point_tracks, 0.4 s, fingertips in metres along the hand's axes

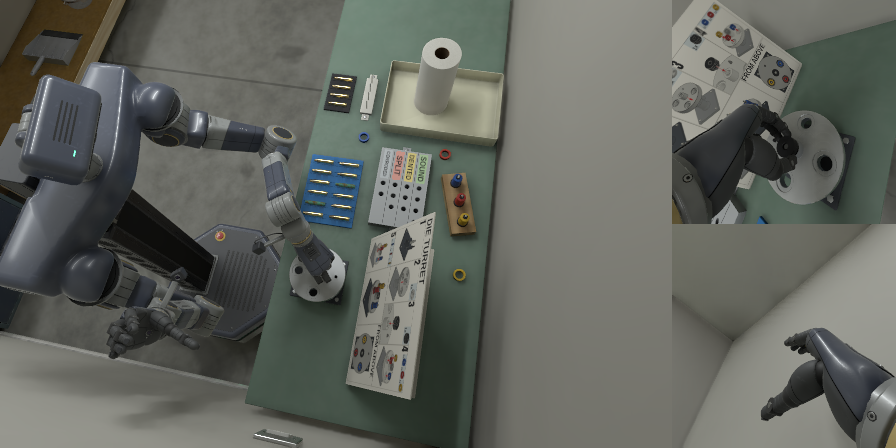R -279 185 712, 73 21 -66, -57 -36 -74, 96, tips 15 -12 123, 21 106 124, 4 106 125, -13 107 122, -28 104 102. L -55 126 1204, 6 33 94, -60 -74 30, 27, tips 16 -26 124, 24 -68 125, 6 -68 125, -10 -40 61, -21 -40 55. Base. Camera 1271, -6 -33 -94
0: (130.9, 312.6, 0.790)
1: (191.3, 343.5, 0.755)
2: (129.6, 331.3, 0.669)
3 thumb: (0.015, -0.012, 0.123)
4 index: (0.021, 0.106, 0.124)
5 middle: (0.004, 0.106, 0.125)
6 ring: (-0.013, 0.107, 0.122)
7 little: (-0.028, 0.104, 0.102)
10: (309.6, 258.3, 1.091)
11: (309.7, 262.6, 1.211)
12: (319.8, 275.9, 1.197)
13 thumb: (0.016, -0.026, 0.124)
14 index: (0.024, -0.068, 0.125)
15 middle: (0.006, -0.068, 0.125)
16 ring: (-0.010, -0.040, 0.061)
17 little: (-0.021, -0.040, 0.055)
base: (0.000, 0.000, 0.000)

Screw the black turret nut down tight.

0: (130.7, 312.7, 0.790)
1: (191.1, 343.7, 0.755)
2: (129.3, 331.5, 0.669)
10: (309.8, 258.0, 1.092)
11: (315.5, 263.7, 1.210)
12: (313.9, 275.0, 1.200)
13 thumb: (0.015, -0.042, 0.119)
14 index: (0.023, -0.062, 0.123)
15 middle: (0.006, -0.060, 0.122)
16 ring: (-0.010, -0.040, 0.058)
17 little: (-0.021, -0.041, 0.053)
